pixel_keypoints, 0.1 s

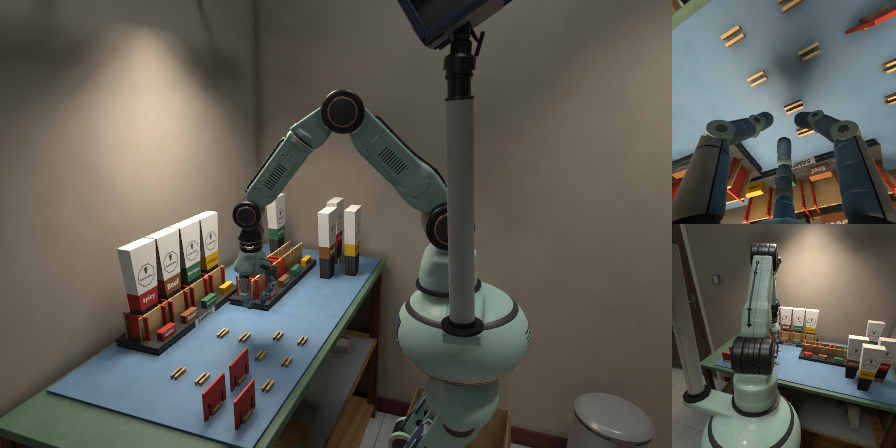R -225 208 1228, -1 95 30, -96 8 -26, 29, tips 0 -23 147, 20 11 147, -20 12 147. Base. Camera 693, 1 -96 -29

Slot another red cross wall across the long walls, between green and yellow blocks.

R411567451423627456402634447t500500499i500500500m500500500 B500500500
